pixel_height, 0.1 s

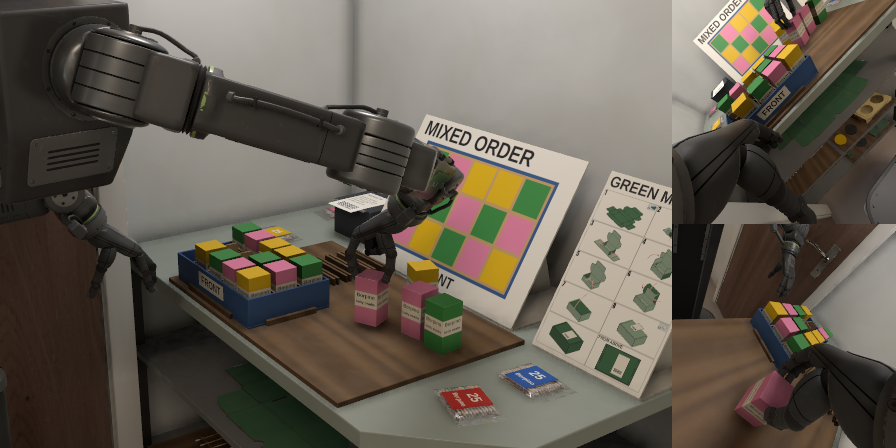R 60 581 1431, 0 100 -1, -86 0 51, 37, tips 12 14 104, 20 64 105, 6 64 105, -8 33 52, -18 33 47. L -352 625 1468, -6 100 -5, -88 -8 -48, 81, tips 13 10 103, 18 -89 104, 3 -90 105, -11 -90 102, -24 -88 86. Base. Camera 678, 0 33 94, 100 0 0

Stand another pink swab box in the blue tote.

R371244148500501499485t500506499i500497499m500496499r500500498l500500499 L121288053500500500500 B500500500
